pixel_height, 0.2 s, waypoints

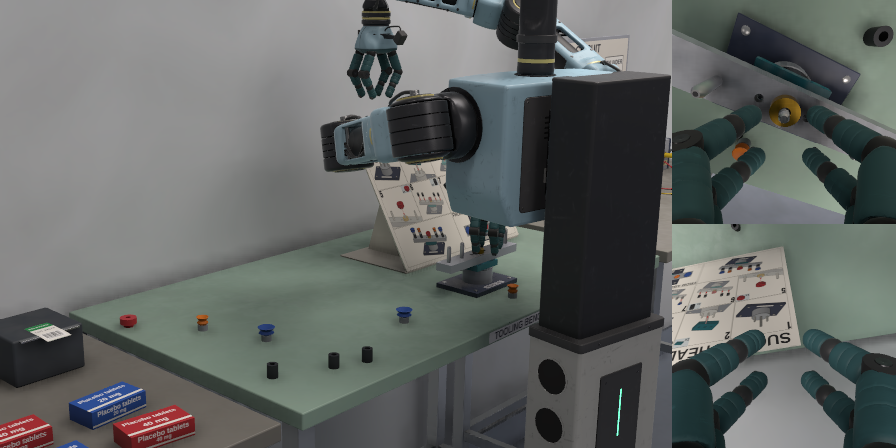R 83 229 2013, 0 100 0, -80 0 -60, 27, tips 19 -21 131, 19 22 131, -19 22 131, -19 -21 131. L 304 515 1848, 0 100 0, 34 0 94, 32, tips 19 24 132, 19 -24 131, -19 -23 131, -19 23 131. Base. Camera 602, 0 25 97, 100 0 0

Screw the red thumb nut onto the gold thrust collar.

R374090373500500500501i500500500m500500500r500500500 L485235105500499500499t500500500i500500500m500500500r500501500 B500500500
